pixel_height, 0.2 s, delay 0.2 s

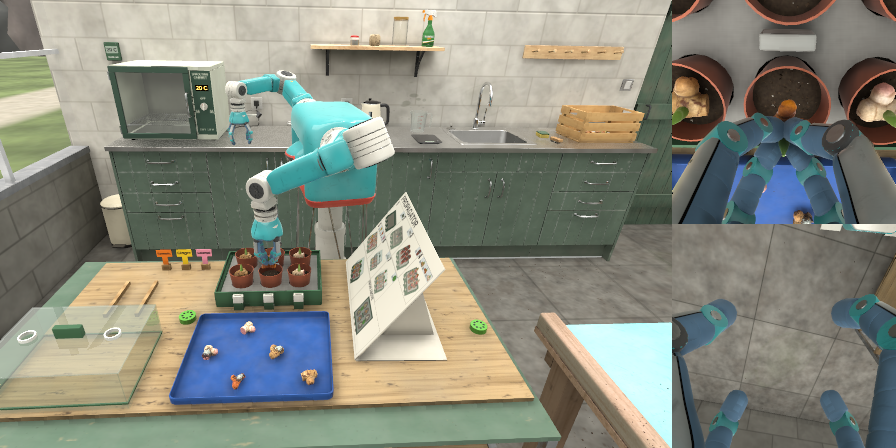R -417 447 1725, 0 100 1, -46 0 -89, 80, tips 0 -46 123, 46 0 123, 0 47 123, -47 0 123. L -174 565 912, 0 100 0, 65 0 76, 4, tips 0 8 123, 8 0 123, 0 -9 124, -10 0 123. Base. Camera 692, 1 45 90, 100 -2 0

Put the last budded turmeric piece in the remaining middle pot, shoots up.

R240139246500500500499t500500500i500500500m500500500r500500500 L268259124500501500496t500496498i495500497m500507497r506500497 B500500500
